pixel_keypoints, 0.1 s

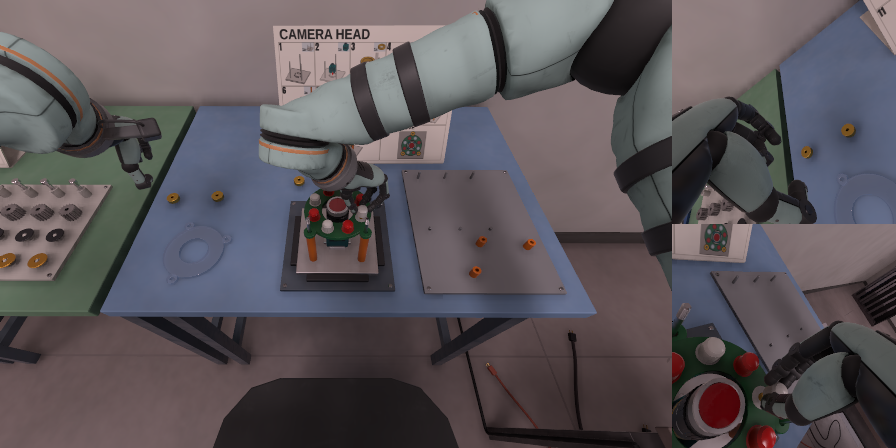R 43 -31 478, 0 58 82, 94 -27 19, 9, tips 11 28 104, 19 45 105, 5 53 105. L -284 -82 431, 0 58 82, 35 77 -54, 25, tips 13 -13 91, 13 -66 91, 5 -36 63. Base. Head 0 48. Camera 509, 0 -58 -82

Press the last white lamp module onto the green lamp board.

R528392513518476513529471508t500507499i500499500m500494498 L261309500315436497316404503t500500500i500500500m500500500 E500500
